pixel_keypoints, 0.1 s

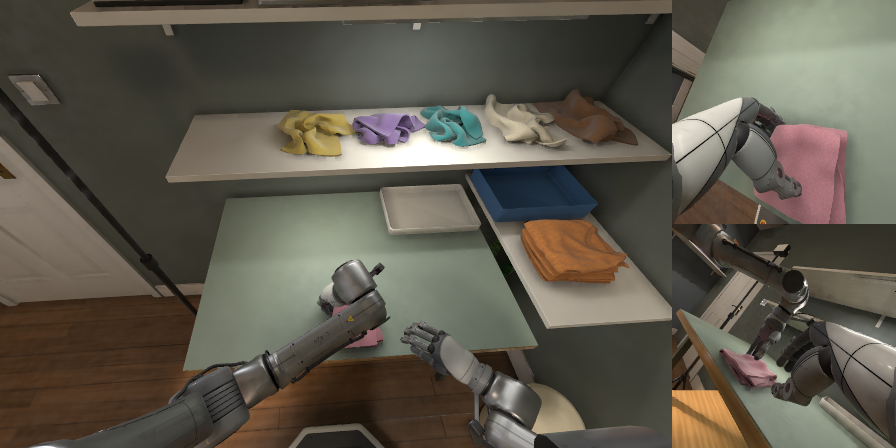R 188 301 725, -56 6 83, -50 -82 -28, 27, tips 15 29 134, 25 72 135, 6 72 135, -12 72 131. L 30 250 817, 28 79 54, 70 22 -68, 86, tips 10 0 134, 25 -102 135, 6 -103 136, -12 -102 131. Base. Camera 1623, 0 -65 -76

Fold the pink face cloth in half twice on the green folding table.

R616701500577685499571670502t500500500i500500501r500500500 L498588499522642503498620496t500500500i499500501m500500500r500500501 B500500500
